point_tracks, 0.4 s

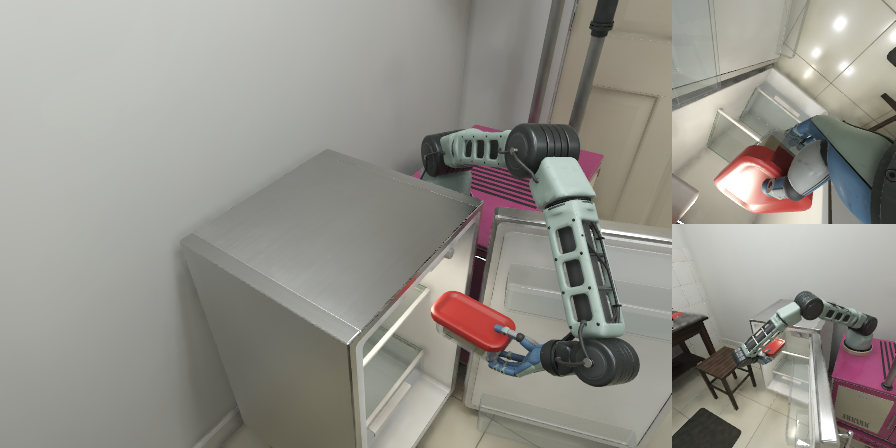R 339 240 949, -70 -38 60, 8 80 59, 62, tips 13 12 105, 17 90 104, 3 84 105, -10 84 102, -24 81 89. Camera 1504, -7 -80 -60
0: (554.0, 370.5, 0.876)
1: (499.6, 324.7, 0.924)
2: (494.5, 350.2, 0.973)
3: (0.013, 0.012, 0.105)
4: (0.017, 0.090, 0.104)
5: (0.003, 0.084, 0.105)
6: (-0.010, 0.084, 0.102)
7: (-0.024, 0.081, 0.089)

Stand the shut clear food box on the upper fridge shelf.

0: (526.6, 383.8, 0.955)
1: (475.6, 345.2, 1.002)
2: (472.5, 363.6, 1.042)
3: (0.014, 0.036, 0.100)
4: (0.017, 0.079, 0.107)
5: (0.004, 0.075, 0.105)
6: (-0.010, 0.080, 0.102)
